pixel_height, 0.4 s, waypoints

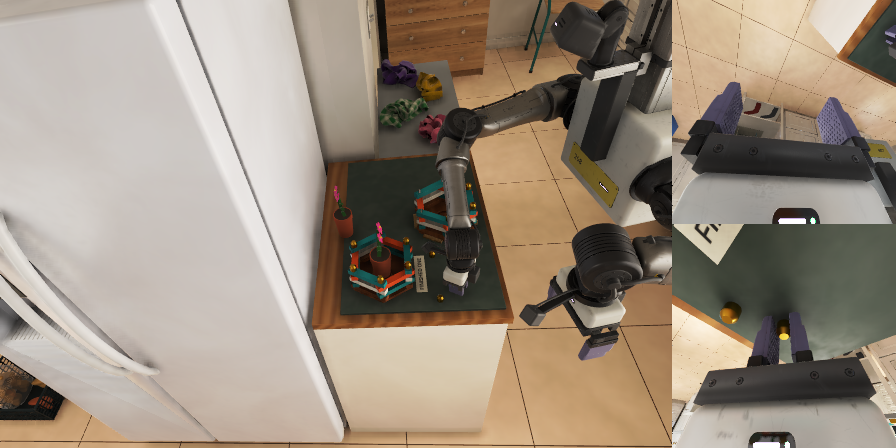R 180 1007 695, 0 100 0, 55 0 84, 17. L 296 689 381, 0 100 0, -15 0 99, 94. Base. Camera 1036, -11 71 69, 99 15 0

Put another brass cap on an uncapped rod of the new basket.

R451261089500500500483 L574323347
